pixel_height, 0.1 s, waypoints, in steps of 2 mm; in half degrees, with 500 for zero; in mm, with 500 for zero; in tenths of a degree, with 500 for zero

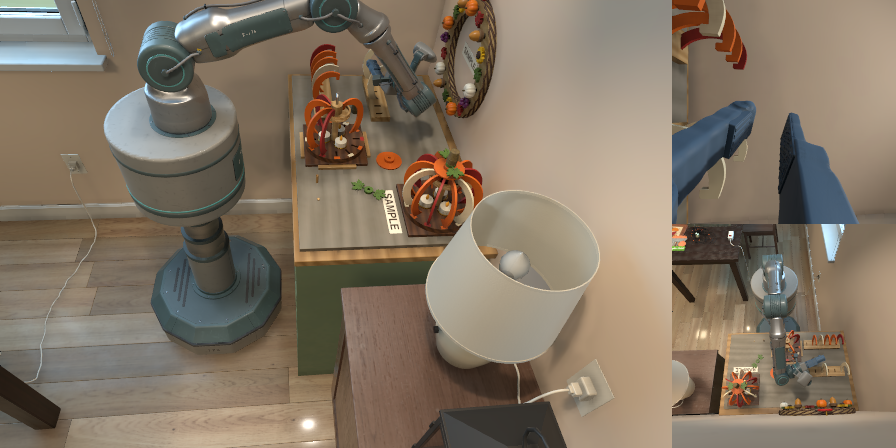R 168 704 1273, -44 -6 90, 27 -96 7, 30. Base. Camera 1755, 5 77 63, 100 -6 0

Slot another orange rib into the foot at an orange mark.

R358053520448499479484 B501500500
